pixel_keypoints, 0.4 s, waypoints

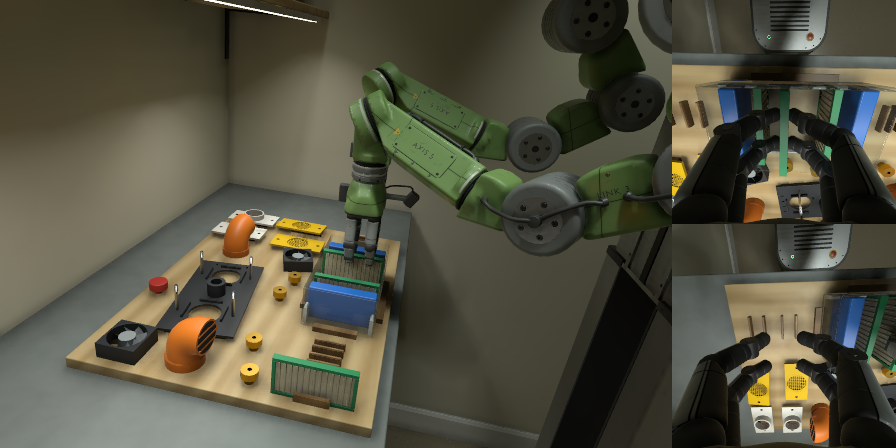R 71 -40 984, -10 92 38, -20 36 -91, 29, tips 18 -22 146, 18 23 147, -18 23 147, -18 -23 146. L 46 58 836, -7 91 40, -20 38 -90, 5, tips 18 10 146, 18 -10 146, -18 -10 146, -18 11 146. Base. Camera 473, 10 -92 -39

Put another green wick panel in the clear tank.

R538392500533467497530476503t500500500i500500500m500500500r500501500 L529468507523561510524554504t500492497i500513495m500512495r500489496 B500500500
